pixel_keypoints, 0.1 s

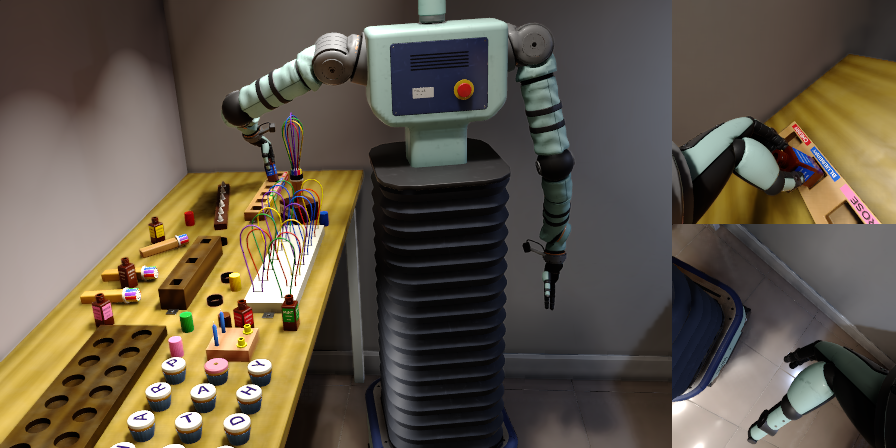R 611 221 2122, -16 91 -37, 28 40 87, 81, tips 13 -10 103, 18 89 104, 3 90 105. L -211 -185 2357, 23 95 21, -15 24 -96, 24, tips 13 -19 104, 17 -55 105, 3 -56 105. Base. Camera 1588, -6 -93 -37

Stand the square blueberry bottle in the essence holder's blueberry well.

R712555500i500500500m500500500 L428361494434417502436414496t501483496i500511497m500506498 B500500500
